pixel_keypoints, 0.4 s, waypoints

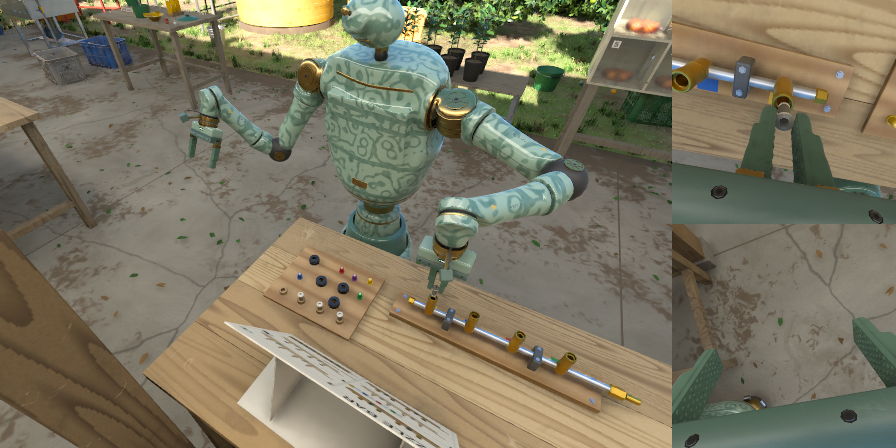R -475 -229 1224, -29 91 30, -80 -40 45, 110. L 235 143 808, 0 74 67, -86 -34 38, 15. Base. Camera 791, 0 -74 -67

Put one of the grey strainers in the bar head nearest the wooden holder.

R372352500 L609546519593593515603600519 B500500500
